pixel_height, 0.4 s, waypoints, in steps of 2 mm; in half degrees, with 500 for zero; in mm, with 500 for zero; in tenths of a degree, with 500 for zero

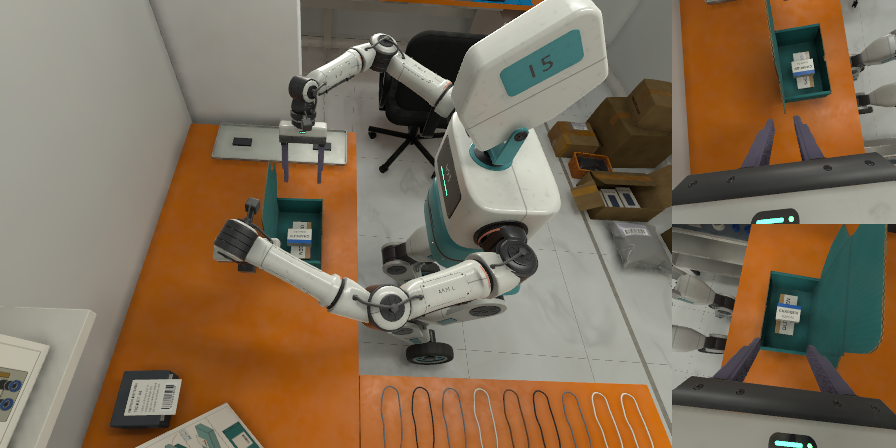R -53 857 710, -1 93 -38, -100 -1 0, 86. L -145 815 413, 0 94 33, 100 0 0, 36. Base. Camera 1793, 5 84 54, 100 -5 0

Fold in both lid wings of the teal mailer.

R287153488504500499500 L258259489 B500500500
